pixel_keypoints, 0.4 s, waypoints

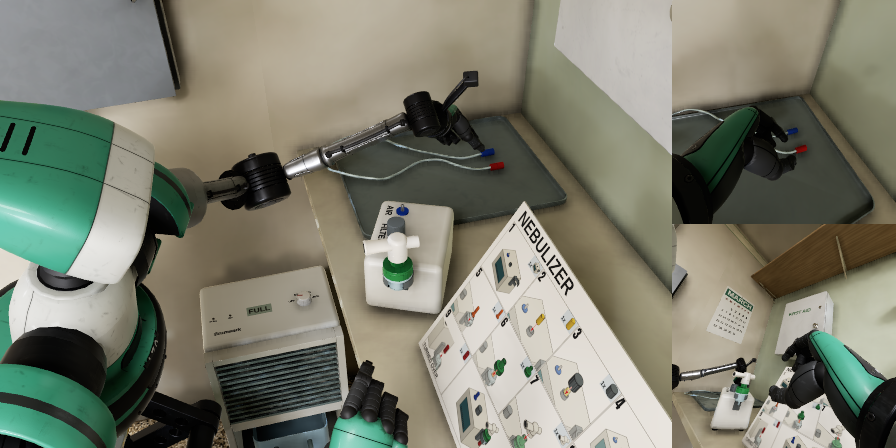R 27 190 781, 14 -42 90, 26 -86 -44, 29, tips 15 17 124, 15 77 125, 6 44 74, -10 40 66, -21 39 60. L 283 -168 1381, 70 50 51, 14 60 -79, 13, tips 15 -27 124, 15 -67 125, 6 -44 75, -10 -40 66, -21 -39 60. Base. Camera 867, -7 -77 -64

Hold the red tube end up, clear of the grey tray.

R508858500517768499527724501t500500500i500500500m500500501r500501500l500500500 L609346521646400526640387525t500500500i500500500m500500499l500500500 B500500500
